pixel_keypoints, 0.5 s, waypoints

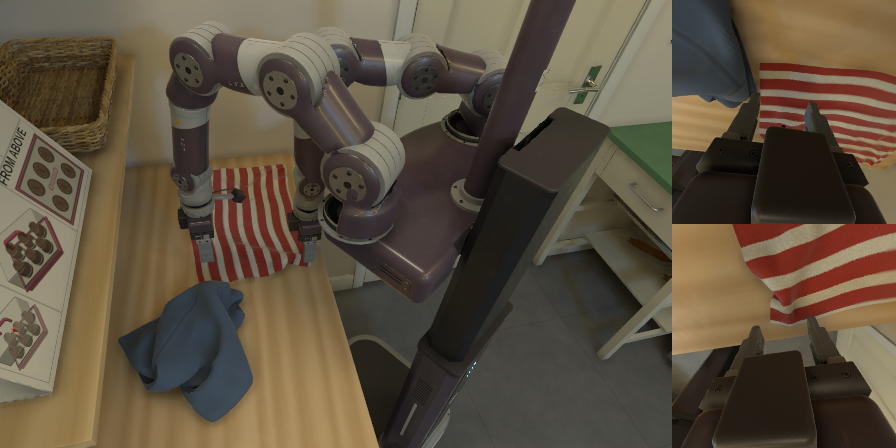R -76 57 1140, -8 69 72, -25 -71 66, 64. L -305 50 1060, -7 69 72, -23 -71 66, 65. Base. Camera 1755, 7 -69 -72

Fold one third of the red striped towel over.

R469481509470548510465514506 L361496516367529514371569515 B500500500
